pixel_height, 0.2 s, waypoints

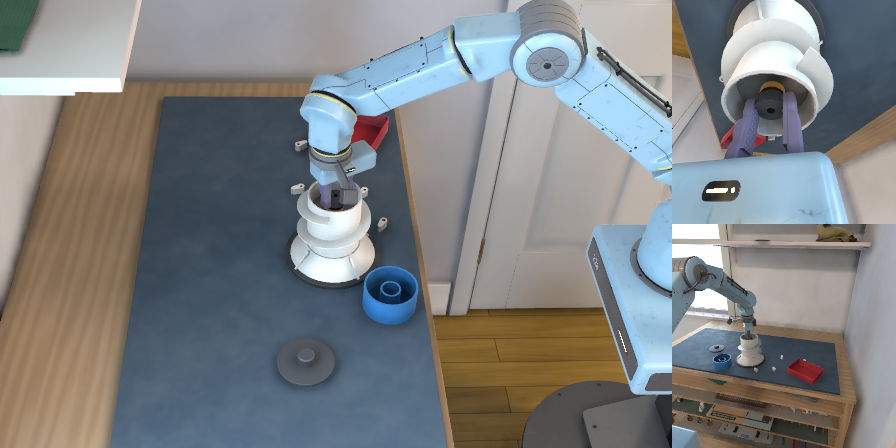R 25 1006 1118, 0 100 0, -86 0 -52, 27. Base. Camera 1158, 3 69 72, 100 -4 0

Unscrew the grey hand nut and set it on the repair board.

R330199153500440500473 B500500500
